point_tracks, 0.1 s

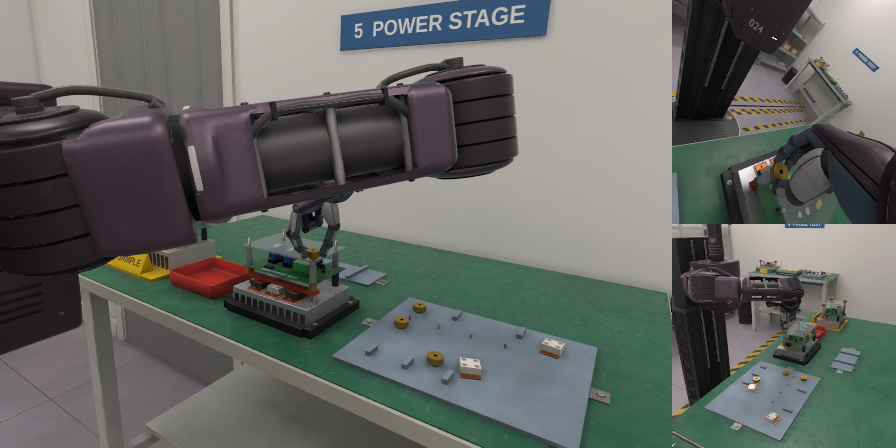R -33 40 662, -2 97 24, -100 -3 1, 14, tips 12 27 104, 20 53 105, 5 53 105, -9 36 47, -18 35 43. Base. Camera 324, 2 -97 -24
0: (314.1, 170.9, 0.633)
1: (324.2, 249.6, 0.662)
2: (302.3, 249.0, 0.662)
3: (0.012, 0.027, 0.104)
4: (0.020, 0.053, 0.105)
5: (0.005, 0.053, 0.105)
6: (-0.009, 0.036, 0.047)
7: (-0.018, 0.035, 0.043)
base: (0.000, 0.000, 0.000)

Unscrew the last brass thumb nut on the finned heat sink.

0: (314.2, 171.2, 0.634)
1: (319.9, 249.7, 0.663)
2: (306.7, 249.4, 0.663)
3: (0.012, 0.035, 0.101)
4: (0.020, 0.049, 0.103)
5: (0.005, 0.048, 0.103)
6: (-0.009, 0.036, 0.046)
